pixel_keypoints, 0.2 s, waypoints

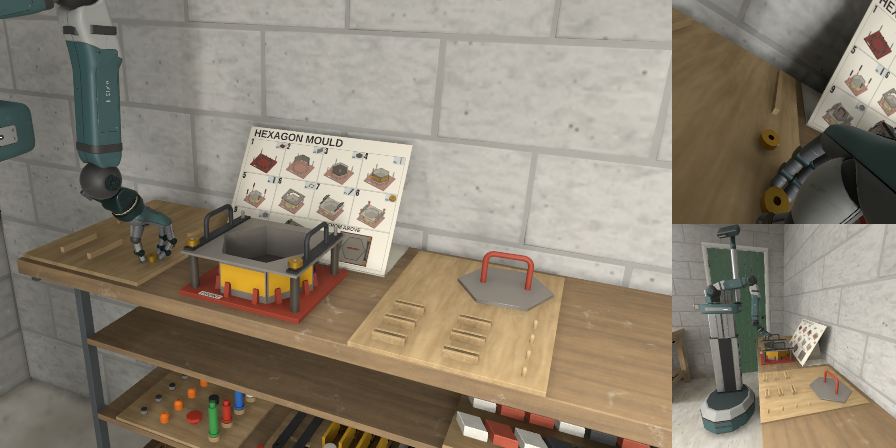R -409 67 1295, -12 90 43, 70 -23 68, 23, tips 15 25 124, 21 64 126, 4 62 126. Base. Camera 553, 3 -94 -35

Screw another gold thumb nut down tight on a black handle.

R316472500311546504323542496t500509499i500493498m500500500 B500500500
